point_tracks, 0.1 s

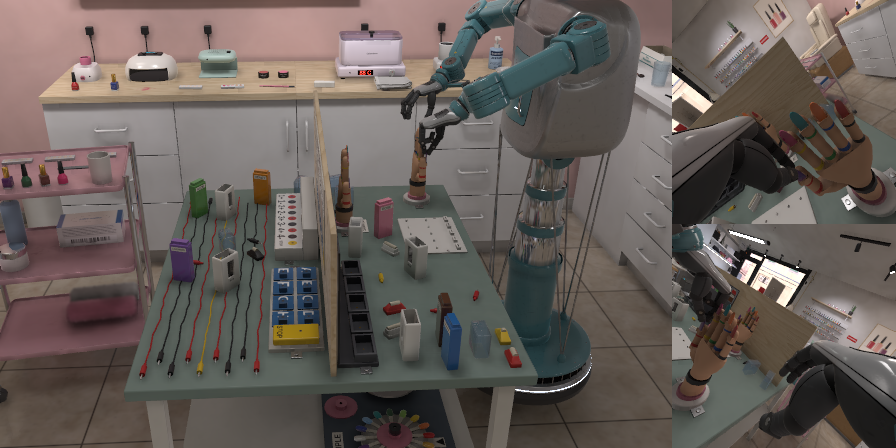R 262 -343 2262, -26 96 7, -82 -18 -54, 58, tips 15 10 124, 21 83 125, 4 83 125. L 265 -215 2042, -17 87 45, 97 8 21, 0, tips 16 -39 124, 17 -51 125, 7 -45 63. Base. Camera 921, 0 -89 -45
0: (425.6, 81.3, 2.253)
1: (424.7, 120.6, 2.283)
2: (406.5, 114.2, 2.240)
3: (0.015, 0.010, 0.124)
4: (0.021, 0.083, 0.125)
5: (0.004, 0.083, 0.125)
10: (435.2, 110.8, 1.987)
11: (428.6, 149.9, 2.044)
12: (422.2, 149.2, 2.040)
13: (0.016, -0.039, 0.124)
14: (0.017, -0.051, 0.125)
15: (0.007, -0.045, 0.063)
base: (0.000, 0.000, 0.000)

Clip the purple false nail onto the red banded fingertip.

10: (435.0, 111.8, 1.988)
11: (428.6, 150.9, 2.045)
12: (422.1, 150.1, 2.041)
13: (0.018, -0.050, 0.120)
14: (0.019, -0.039, 0.120)
